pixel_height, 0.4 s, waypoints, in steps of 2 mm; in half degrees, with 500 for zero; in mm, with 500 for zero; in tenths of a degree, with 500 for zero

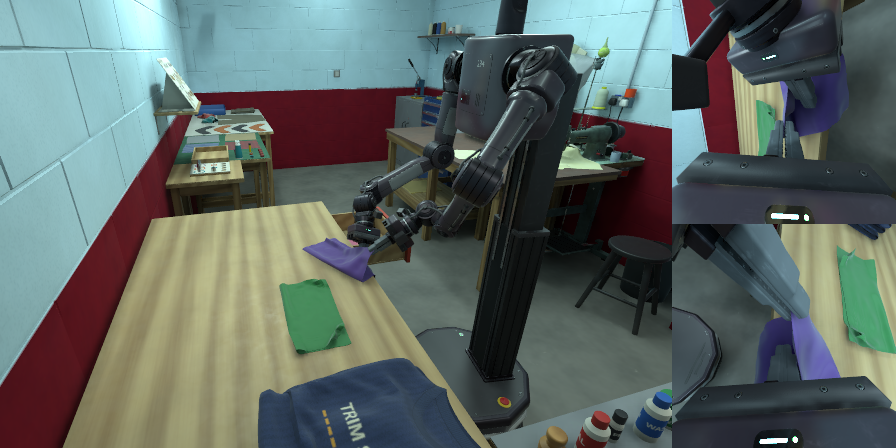R 91 642 1077, -5 73 -68, -84 -40 -37, 0. L 118 579 1048, -82 56 -12, 55 83 8, 3. Base. Camera 1463, 0 42 91, 100 0 0

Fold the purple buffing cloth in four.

R362262409500500500504 L372249442500500500503 B500500500
